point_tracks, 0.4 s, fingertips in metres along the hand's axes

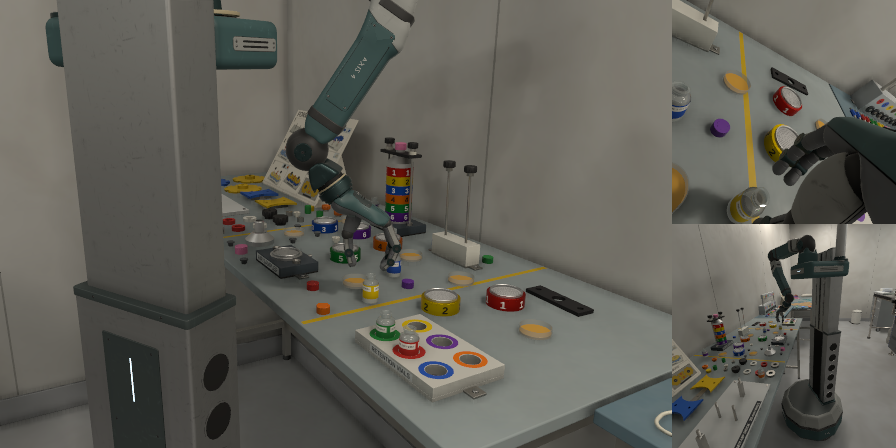R 60 68 1093, -1 96 27, 99 5 -14, 44, tips 15 17 125, 24 76 125, 6 76 125. Base. Camera 444, 1 -96 -27
0: (369.2, 197.0, 1.060)
1: (350.4, 258.5, 1.097)
2: (384.5, 260.6, 1.088)
3 thumb: (0.015, 0.017, 0.125)
4 index: (0.024, 0.076, 0.125)
5 middle: (0.006, 0.076, 0.125)
base: (0.000, 0.000, 0.000)

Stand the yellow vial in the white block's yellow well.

0: (371.6, 214.8, 1.071)
1: (355.1, 275.3, 1.107)
2: (384.4, 277.2, 1.100)
3 thumb: (0.015, 0.022, 0.125)
4 index: (0.024, 0.071, 0.125)
5 middle: (0.006, 0.073, 0.125)
